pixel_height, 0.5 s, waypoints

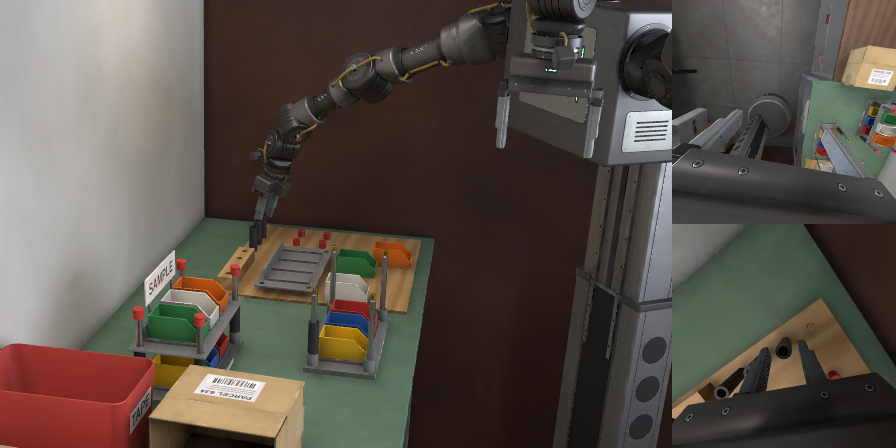R -158 766 2280, -23 96 15, 52 -1 85, 38. L 306 294 1239, 0 100 0, -95 0 32, 110. Base. Camera 840, 1 33 95, 100 -4 0

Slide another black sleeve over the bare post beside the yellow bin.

R263213074500500500462 L544142546 B500500500
